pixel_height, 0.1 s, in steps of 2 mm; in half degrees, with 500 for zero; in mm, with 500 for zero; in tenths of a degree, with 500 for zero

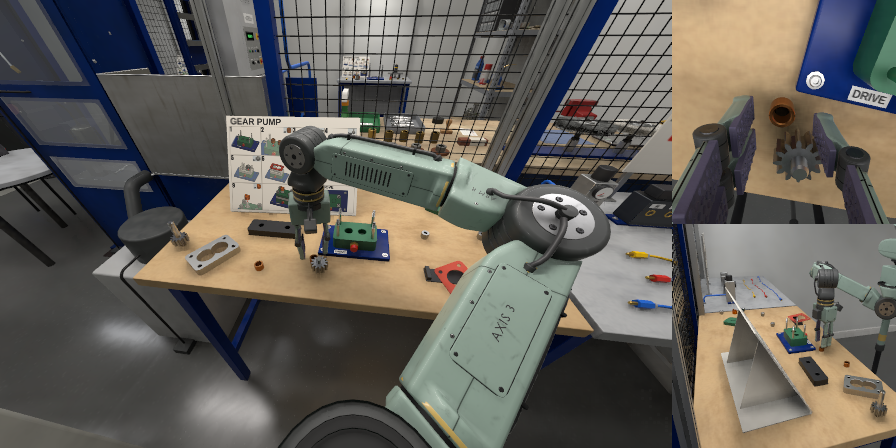R -56 396 394, 0 100 0, 99 0 10, 43. Base. Camera 1296, 0 63 78, 100 0 0

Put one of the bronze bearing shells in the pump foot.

R313252441500501501502
